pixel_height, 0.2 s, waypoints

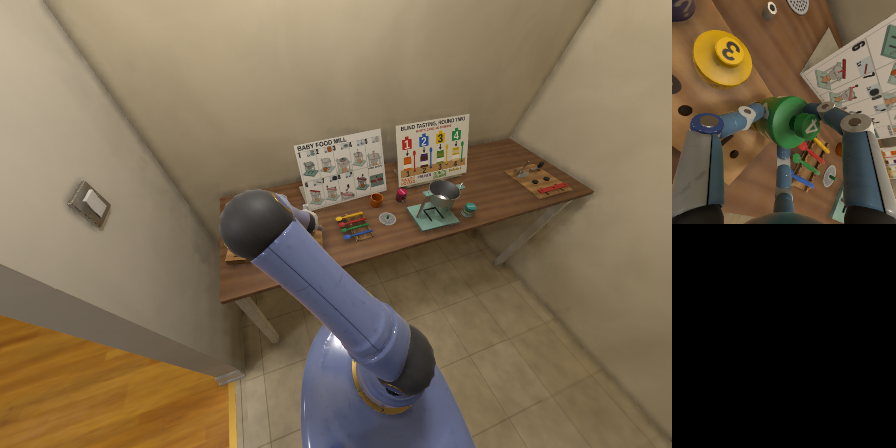R -113 671 575, -7 74 67, 82 -34 46, 52, tips 0 -34 147, 29 17 146, -31 17 147. Base. Head -14 50. Camera 785, 0 77 64, 100 0 0

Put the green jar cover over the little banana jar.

R306222108499500498485t500505498i495496498m506495498 B500500500
